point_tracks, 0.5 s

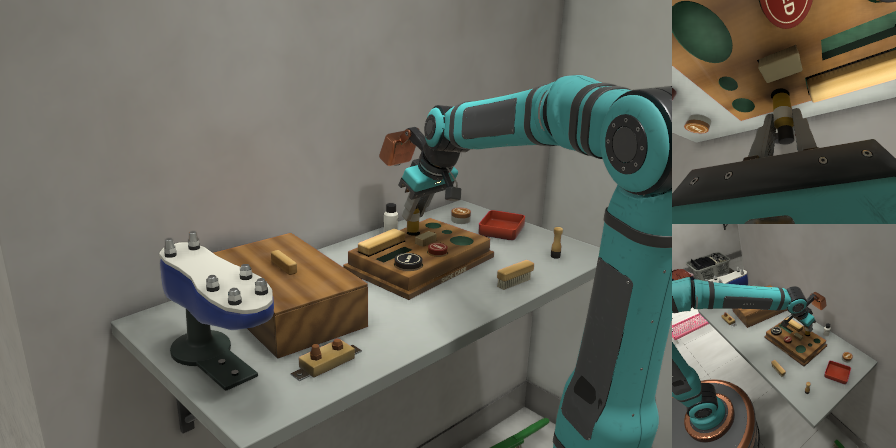R 164 -25 1487, -24 70 68, -81 24 -54, 24. Camera 640, -2 -92 -38
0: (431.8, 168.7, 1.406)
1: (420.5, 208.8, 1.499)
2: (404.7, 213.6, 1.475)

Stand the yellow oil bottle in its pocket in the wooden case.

0: (431.5, 180.5, 1.415)
1: (419.0, 220.0, 1.506)
2: (406.0, 224.1, 1.486)
